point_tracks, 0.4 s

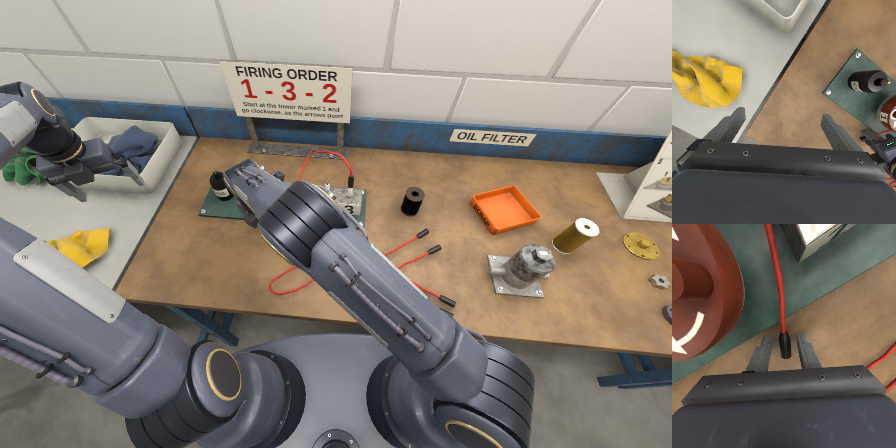R -195 12 813, 3 50 86, 85 44 -28, 37. L -516 -83 643, -6 43 90, 92 -33 22, 110. Base. Head 0 56. Camera 700, 0 -55 -83
0: (256.3, 203.9, 0.710)
1: (259.8, 223.0, 0.821)
2: (275.2, 231.6, 0.805)
10: (67.5, 152.1, 0.535)
11: (139.6, 178.2, 0.658)
12: (77.3, 195.5, 0.629)
base: (0.000, 0.000, 0.000)
head: (0.001, 0.984)

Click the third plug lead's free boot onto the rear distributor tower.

0: (256.3, 204.0, 0.709)
1: (264.7, 225.9, 0.816)
2: (270.2, 228.9, 0.810)
10: (67.5, 152.1, 0.536)
11: (139.6, 178.2, 0.658)
12: (77.3, 195.5, 0.629)
